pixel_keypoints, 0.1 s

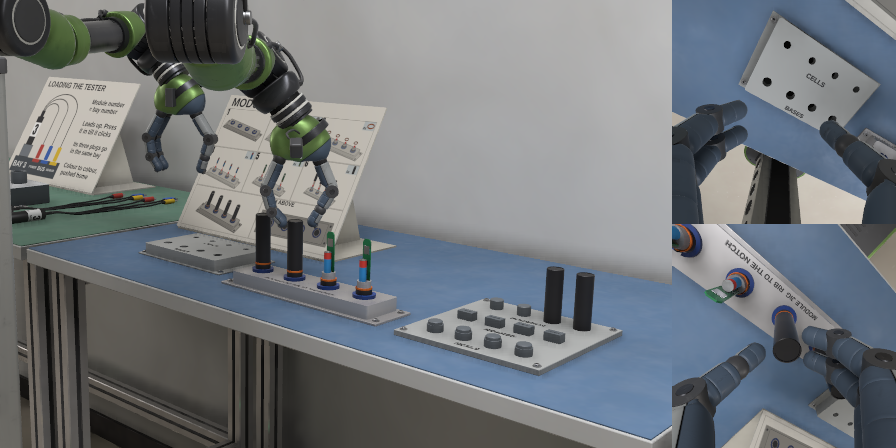R -59 -11 1419, -5 98 20, -100 -4 -6, 30, tips 0 -24 146, 12 23 146, -12 23 147. L -271 -106 1642, -2 98 21, 96 8 -28, 60, tips 0 39 146, 12 -38 147, -12 -38 147. Base. Camera 388, 2 -98 -20

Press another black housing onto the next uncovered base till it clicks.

R479355491494474491457472491t500498500i500502500m500502500 L344305500367410500324406500t500500500i500500500m500501500 B500500500
